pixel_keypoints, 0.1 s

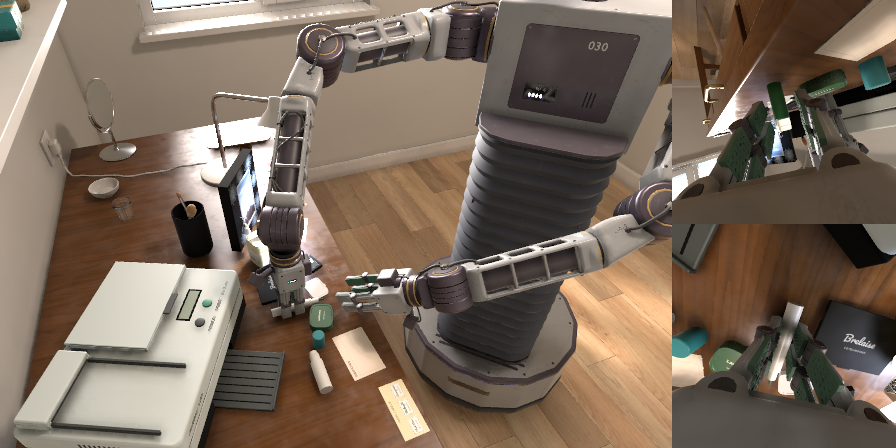R -100 179 996, 1 76 65, -34 -61 72, 17. L 36 154 985, -78 14 62, -43 59 -68, 39. Camera 801, -1 -76 -65

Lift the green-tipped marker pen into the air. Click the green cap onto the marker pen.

R450562500456623506453613494 L562599500514608514518598487
